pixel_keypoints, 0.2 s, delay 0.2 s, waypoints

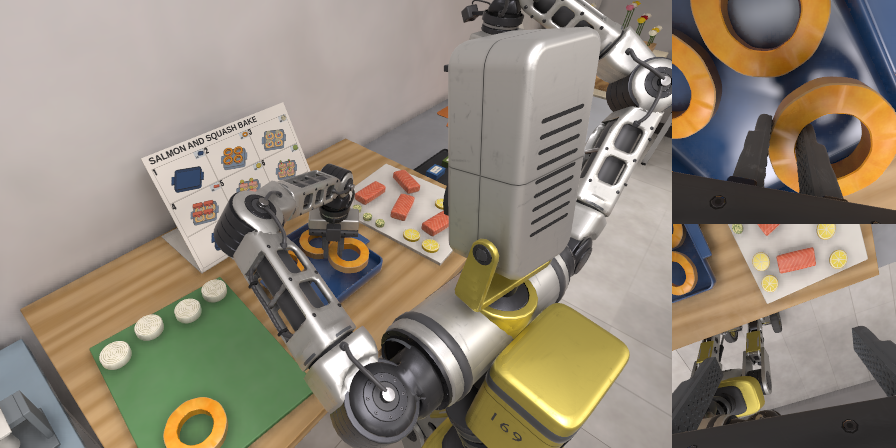R 295 -261 819, -3 76 66, 77 -40 50, 110. L -8 69 979, -3 76 65, 100 4 0, 22. Base. Camera 755, 3 -76 -65

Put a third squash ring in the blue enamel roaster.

R661212499 L498486506503542506491542506 B500500500
